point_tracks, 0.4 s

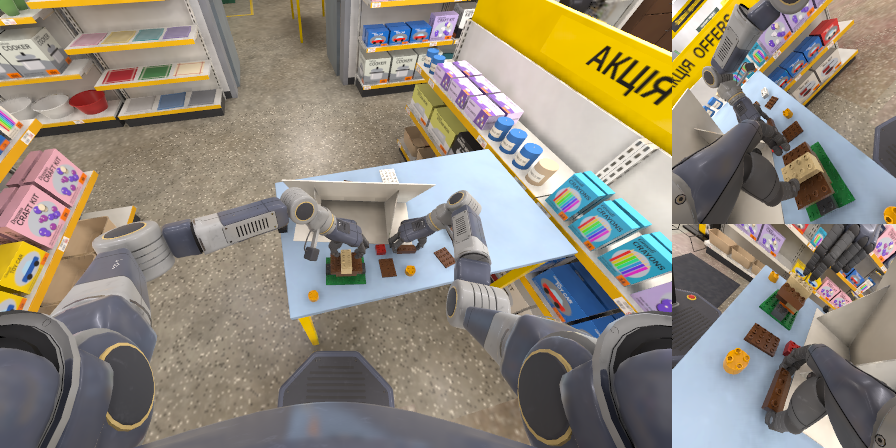R 238 82 832, 0 56 83, -100 2 -2, 61, tips 15 7 124, 24 83 125, 6 83 125, -10 40 66, -21 39 59. L 32 84 699, 0 56 83, -100 3 -2, 42, tips 15 -18 124, 23 -75 125, 6 -76 125, -10 -40 66, -22 -39 59. Base. Head 0 56. Camera 1514, 0 -56 -83
0: (414.2, 227.8, 0.733)
1: (416.6, 246.7, 0.833)
2: (393.0, 247.2, 0.831)
3: (0.015, 0.007, 0.124)
4: (0.024, 0.083, 0.125)
5: (0.006, 0.083, 0.125)
6: (-0.010, 0.040, 0.066)
7: (-0.021, 0.039, 0.059)
10: (347.9, 229.9, 0.599)
11: (335.3, 252.7, 0.698)
12: (357.0, 252.0, 0.699)
13: (0.015, -0.018, 0.124)
14: (0.023, -0.075, 0.125)
15: (0.006, -0.076, 0.125)
16: (-0.010, -0.040, 0.066)
17: (-0.022, -0.039, 0.059)
base: (0.000, 0.000, 0.000)
head: (0.001, 0.977)

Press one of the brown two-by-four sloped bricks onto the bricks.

0: (414.6, 218.6, 0.685)
1: (414.6, 241.2, 0.782)
2: (394.5, 239.5, 0.785)
3: (0.016, 0.027, 0.123)
4: (0.023, 0.073, 0.124)
5: (0.006, 0.075, 0.123)
6: (-0.010, 0.040, 0.061)
7: (-0.020, 0.039, 0.056)
10: (328.5, 232.3, 0.593)
11: (318.6, 255.8, 0.690)
12: (340.3, 253.2, 0.695)
17: (-0.021, -0.039, 0.058)
